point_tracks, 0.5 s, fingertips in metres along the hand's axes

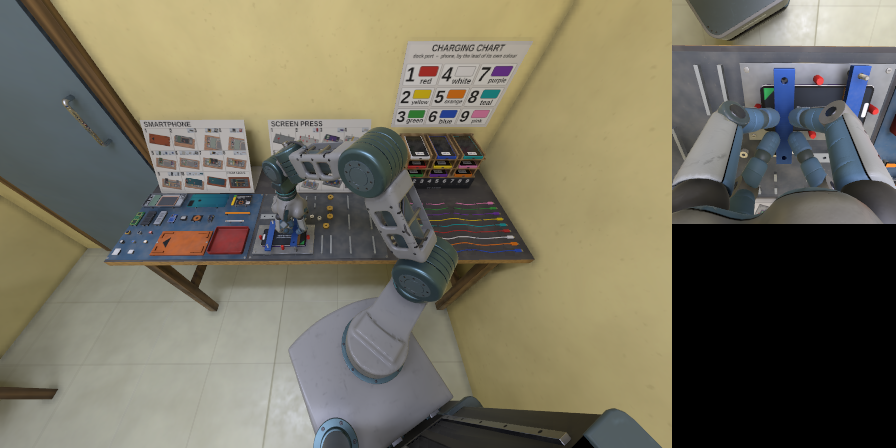R -146 10 795, 0 62 79, -72 -55 43, 22, tips 0 -20 158, 21 0 158, 0 21 158, -20 0 158. Base. Head -27 52. Camera 716, 0 -62 -79
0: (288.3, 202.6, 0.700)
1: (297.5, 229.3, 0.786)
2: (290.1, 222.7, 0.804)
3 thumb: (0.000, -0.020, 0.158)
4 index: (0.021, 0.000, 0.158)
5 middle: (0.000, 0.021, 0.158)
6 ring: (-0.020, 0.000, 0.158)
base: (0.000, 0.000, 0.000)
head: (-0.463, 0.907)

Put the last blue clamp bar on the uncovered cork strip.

0: (288.8, 204.8, 0.709)
1: (296.6, 229.8, 0.797)
2: (291.7, 225.6, 0.809)
3 thumb: (0.000, -0.009, 0.152)
4 index: (0.005, 0.000, 0.150)
5 middle: (0.000, 0.004, 0.150)
6 ring: (-0.004, 0.000, 0.150)
